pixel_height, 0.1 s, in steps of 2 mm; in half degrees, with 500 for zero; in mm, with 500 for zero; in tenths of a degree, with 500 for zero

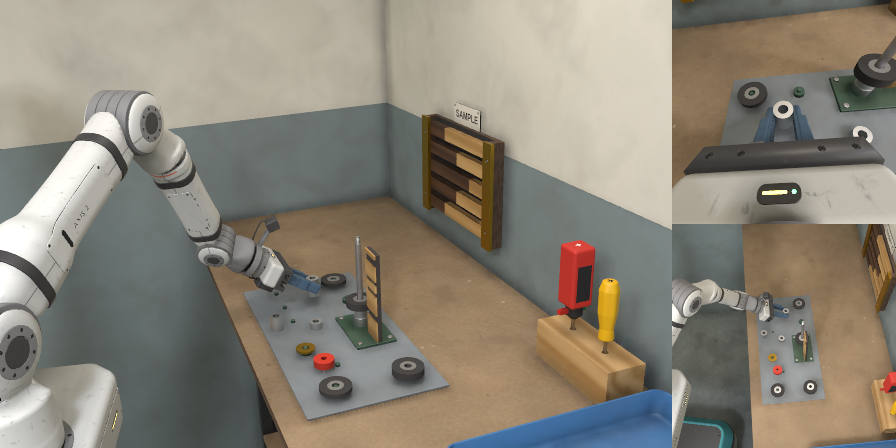R -86 653 1379, 79 55 26, 31 0 -95, 24. Base. Camera 1520, -2 35 94, 100 5 0

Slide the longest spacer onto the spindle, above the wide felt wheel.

R315268454500510500476 B500500500
